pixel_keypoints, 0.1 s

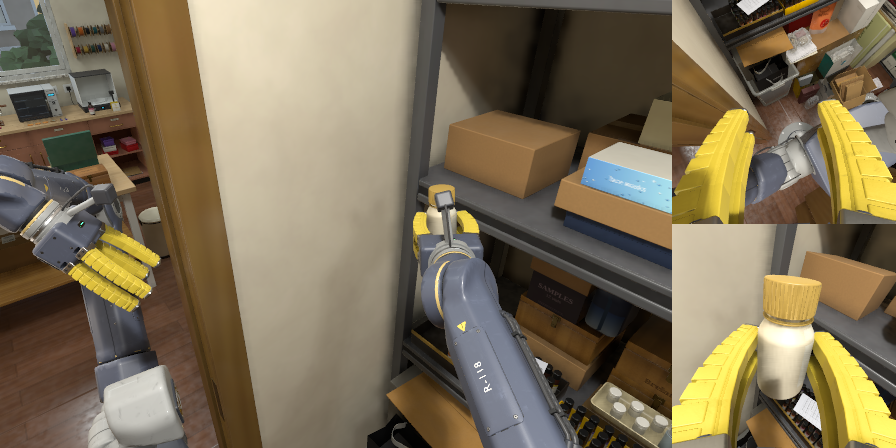R 191 -1 771, 12 -39 91, 99 -3 -15, 48. L -305 94 681, 68 59 45, 22 42 -88, 69. Camera 2038, -1 -86 -51

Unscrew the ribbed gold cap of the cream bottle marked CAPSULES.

R586560457552523462584514475 L240522500306609503315566497
